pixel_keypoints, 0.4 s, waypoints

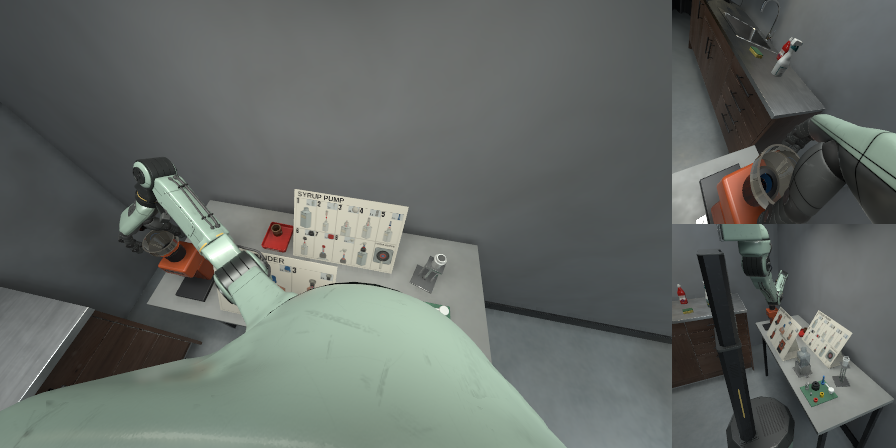R -546 50 757, 0 53 85, -93 30 -19, 102, tips 19 -4 149, 31 117 150, 9 117 150, -14 48 79. Base. Head 12 57. Camera 961, 0 -54 -84

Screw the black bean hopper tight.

R297490500340505513305541485t500500500i500499500r500500499 B500500500 E500500
